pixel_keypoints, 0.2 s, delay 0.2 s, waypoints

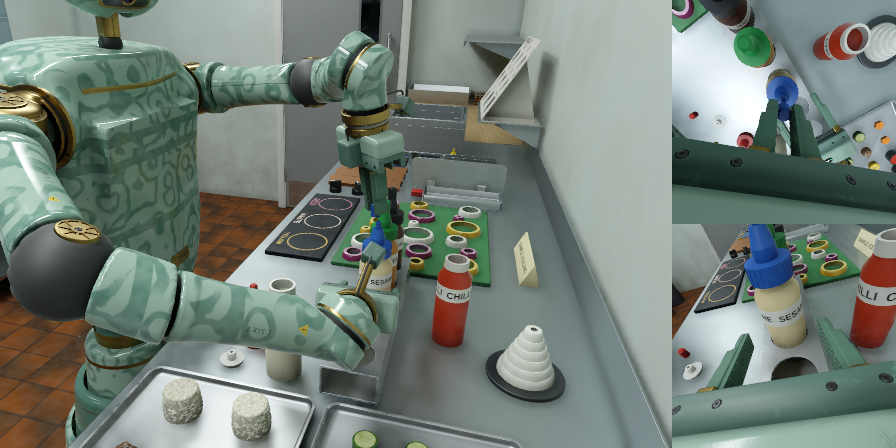R 52 107 776, 23 -8 97, 97 12 -22, 72. L 62 -31 772, 14 87 47, 50 35 -79, 15. Base. Camera 1387, 2 -92 -39

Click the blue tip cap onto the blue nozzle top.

R517628500503593500561607500 L534360506547473510538466501 B500499500
